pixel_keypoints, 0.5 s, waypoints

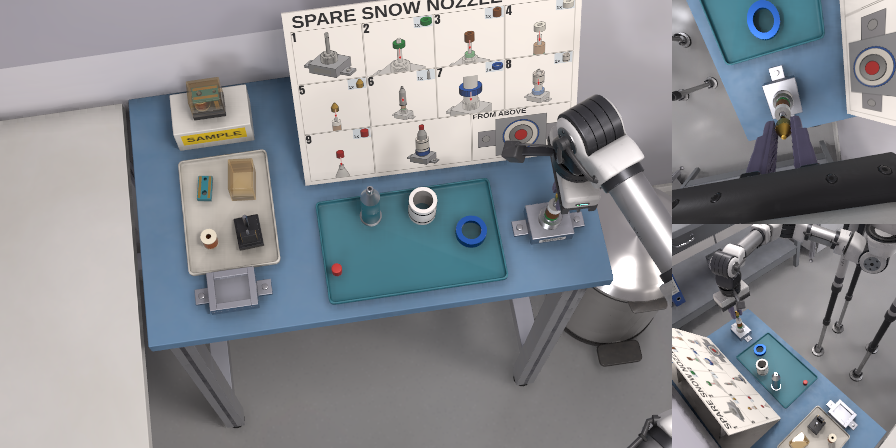R 321 -41 1590, 4 35 94, -11 -93 35, 17. Camera 2465, -4 -35 -94

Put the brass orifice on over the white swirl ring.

R733410506721474507717446505
